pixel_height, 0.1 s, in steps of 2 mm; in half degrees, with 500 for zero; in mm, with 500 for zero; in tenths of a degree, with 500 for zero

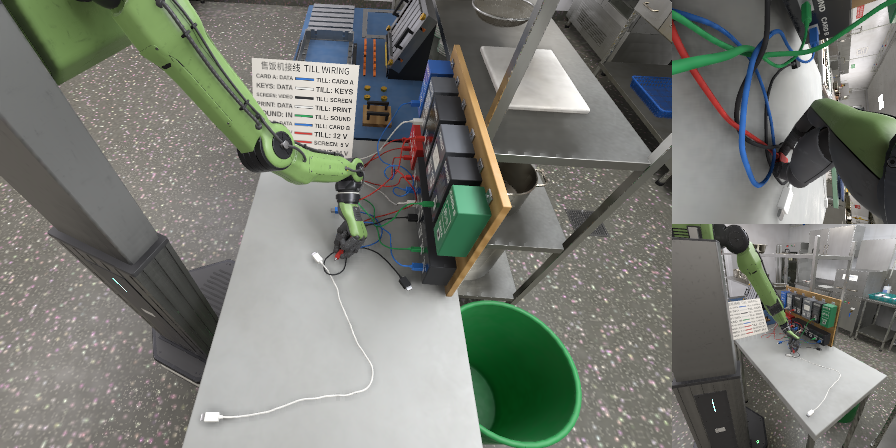R 30 795 511, -49 77 -41, 66 1 -75, 1, tips 14 37 123, 16 60 124, 7 45 63, -10 43 56. Base. Camera 1628, 2 79 61, 100 -2 0

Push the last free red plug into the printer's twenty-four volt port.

R339250419499500500499t504519493i504480492m500499501r500500500 B500500500
